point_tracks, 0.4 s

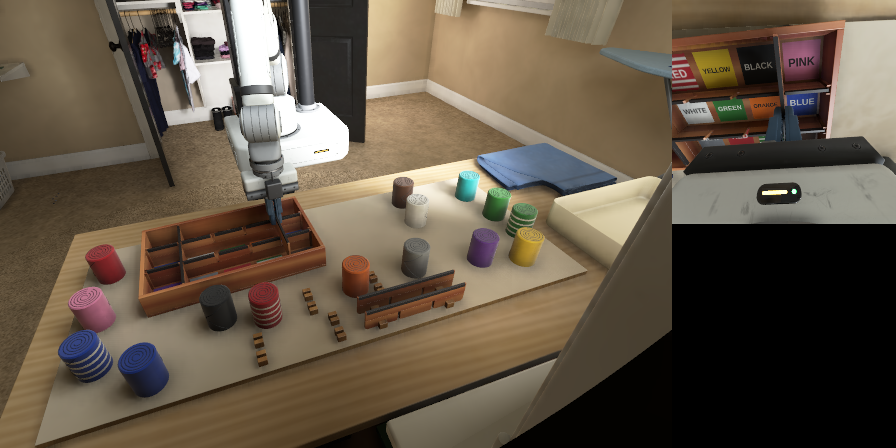R -138 -14 823, 2 80 60, 93 -24 29, 3. Base. Camera 559, -2 -80 -59
0: (267.4, 170.2, 0.752)
1: (269.5, 218.1, 0.820)
2: (279.5, 215.7, 0.827)
base: (0.000, 0.000, 0.000)

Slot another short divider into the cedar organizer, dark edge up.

0: (268.1, 174.7, 0.758)
1: (270.8, 221.7, 0.827)
2: (279.4, 219.6, 0.833)
